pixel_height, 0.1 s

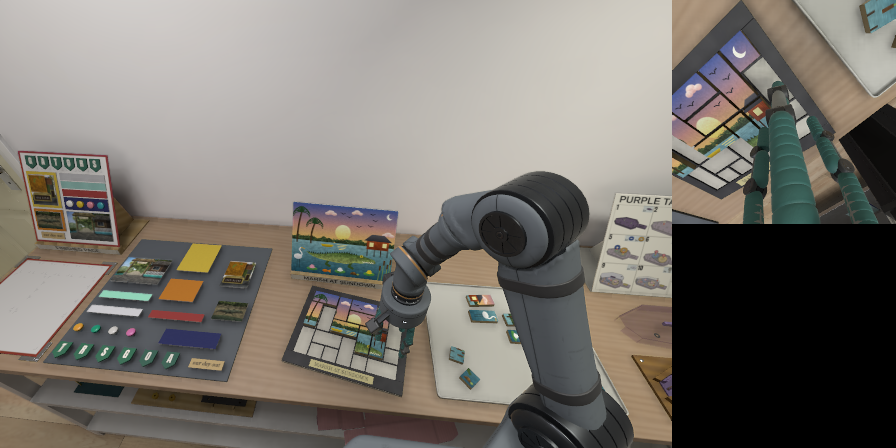R 146 719 363, 0 100 0, 98 0 -18, 62. Base. Camera 776, 0 67 74, 100 0 0

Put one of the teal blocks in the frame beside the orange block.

R417339062499481500500 B500500500
